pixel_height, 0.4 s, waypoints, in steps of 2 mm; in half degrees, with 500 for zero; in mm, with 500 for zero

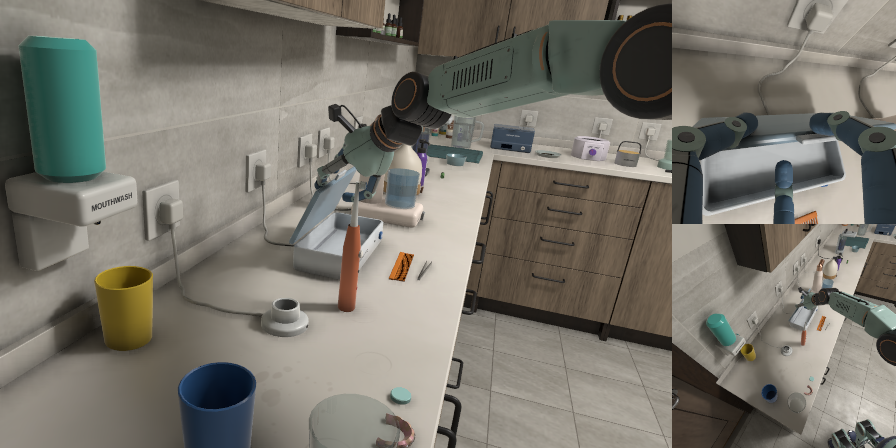R 16 238 913, -49 69 53, 75 3 66, 53, tips 0 -35 147, 30 17 147, -30 17 147. Camera 1240, 2 33 94, 100 -7 0

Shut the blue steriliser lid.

R366213469467484521499t500500500i500500500m500500500
